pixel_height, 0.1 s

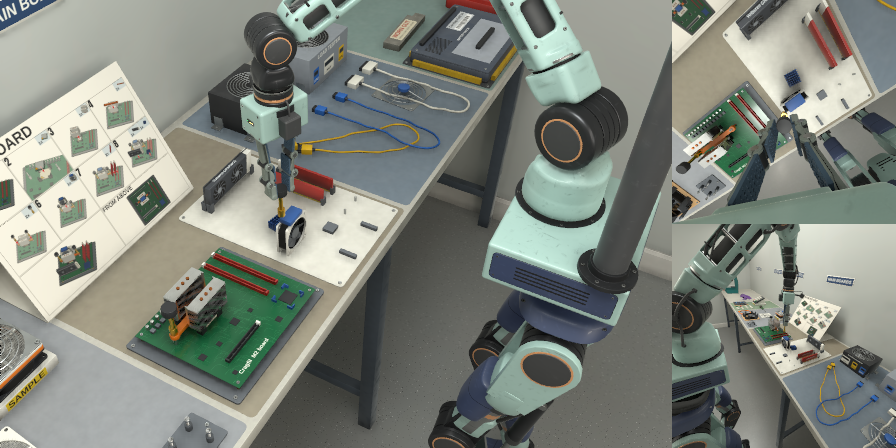R -87 830 997, 1 100 1, 76 -1 64, 24. Base. Camera 1008, 1 68 73, 100 -2 0

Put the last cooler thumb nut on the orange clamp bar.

R257202166499467501487 B500500500
